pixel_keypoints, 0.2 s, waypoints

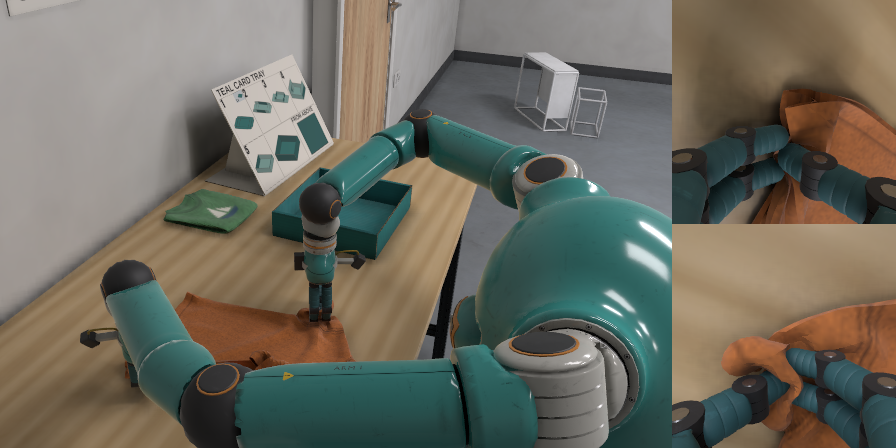R -33 169 1203, -2 87 49, 9 49 -87, 0, tips 0 -5 141, 12 8 144, -12 8 145. L -312 242 1042, -11 67 74, -19 -74 65, 0, tips 0 5 140, 12 -6 143, -12 -6 143. Base. Camera 1548, 3 -87 -48

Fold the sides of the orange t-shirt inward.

R483552501482626501482636501t500520488i500482491m500481490 L303660498312711498312727498t500481489i500516492m500517492 B500500500
